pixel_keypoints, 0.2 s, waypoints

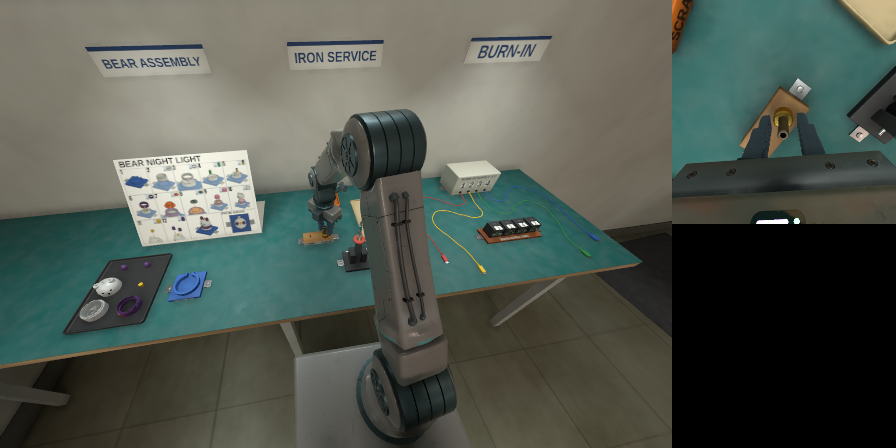R -38 20 807, 0 69 72, 76 47 -45, 31. Camera 642, 0 -70 -72

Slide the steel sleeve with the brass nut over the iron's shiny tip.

R487469500486505492491509508
